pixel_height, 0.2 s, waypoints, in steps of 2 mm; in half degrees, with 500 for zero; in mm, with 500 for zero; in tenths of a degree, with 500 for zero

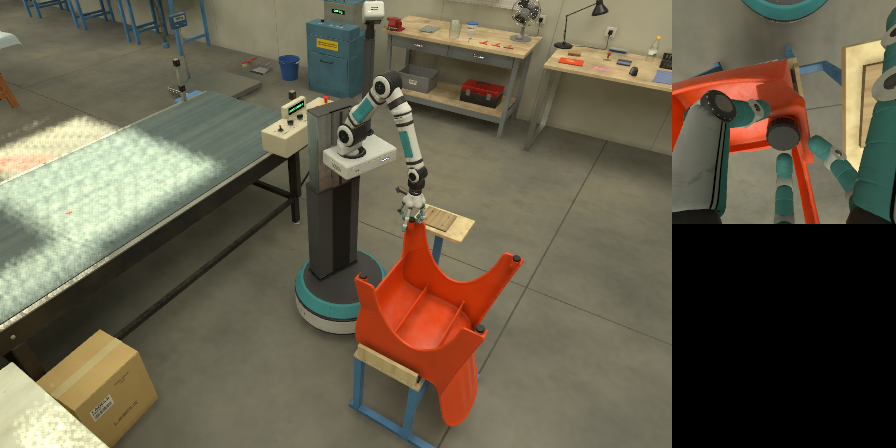R 364 1353 1752, 0 100 0, 99 0 -16, 52, tips 0 -34 146, 111 -36 131, 20 28 147, -19 27 147, -110 -36 132. Base. Camera 1840, 0 62 78, 100 0 0

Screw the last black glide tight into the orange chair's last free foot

R411216247500500500501t500499500i501500499m500500500r500500500l497499497 B500500500
